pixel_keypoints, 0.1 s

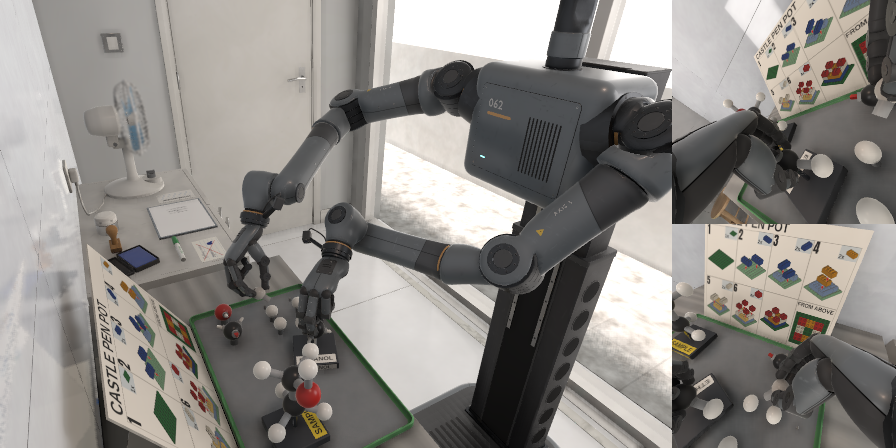R -172 138 949, 38 91 15, -83 41 -37, 17, tips 17 30 123, 25 62 124, 6 64 124, -14 43 57. L -44 201 887, -5 98 19, 36 -16 92, 31, tips 17 -23 123, 26 -70 125, 6 -71 125, -13 -41 59. Base. Camera 1481, 2 -88 -47

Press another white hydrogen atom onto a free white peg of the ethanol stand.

R398518500425589497416596503t501512496i500496499m500492497r500500500 L481554493482635485472643500t502476493i499515497m500514496r500500498
